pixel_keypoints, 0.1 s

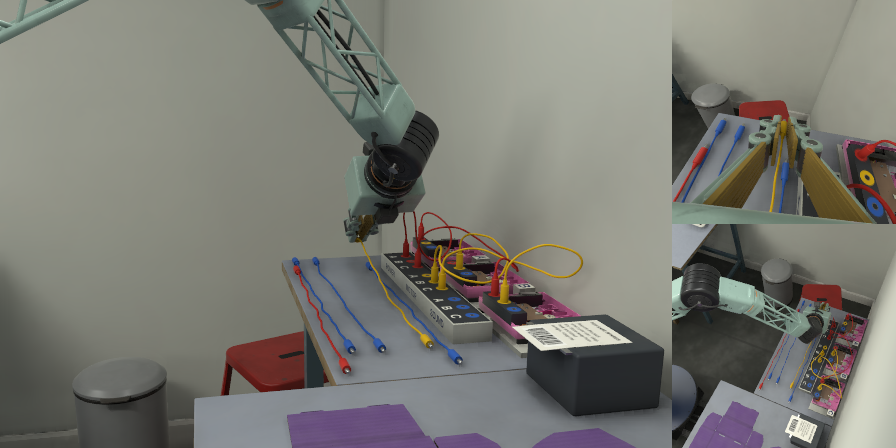R 45 13 1406, -19 41 89, 97 -6 24, 10. Base. Camera 385, 0 -98 -21

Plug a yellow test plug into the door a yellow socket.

R538430506516484498526483497 B500500500
